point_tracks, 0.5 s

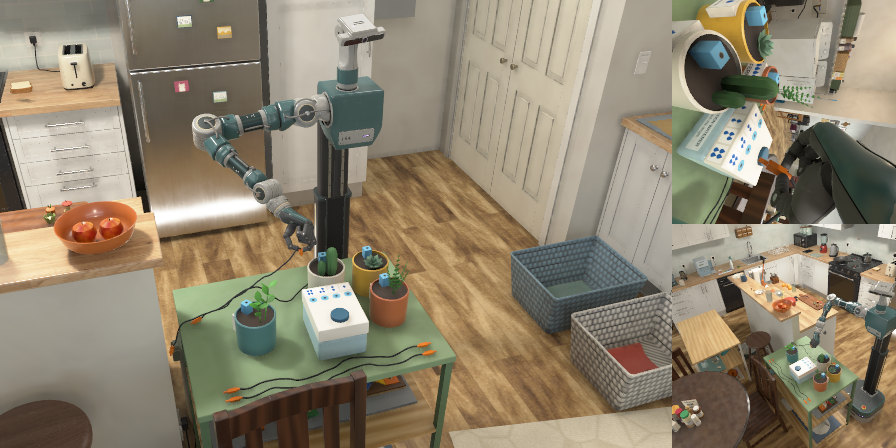R -108 87 1980, 2 95 -32, 100 0 4, 0, tips 18 36 106, 19 56 109, 6 45 64, -10 42 57, -21 42 52. Base. Camera 1374, 2 -84 -54
0: (300.1, 214.3, 2.019)
1: (296.8, 251.1, 1.980)
2: (303.3, 251.1, 1.981)
3: (0.018, 0.036, 0.106)
4: (0.019, 0.056, 0.109)
5: (0.006, 0.045, 0.064)
6: (-0.010, 0.042, 0.057)
7: (-0.021, 0.042, 0.052)
base: (0.000, 0.000, 0.000)

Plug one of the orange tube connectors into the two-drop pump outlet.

0: (312.5, 223.9, 2.005)
1: (318.6, 257.2, 1.942)
2: (325.0, 256.2, 1.947)
3: (0.021, 0.062, 0.087)
4: (0.025, 0.030, 0.084)
5: (0.006, 0.045, 0.063)
6: (-0.010, 0.043, 0.056)
7: (-0.021, 0.042, 0.051)
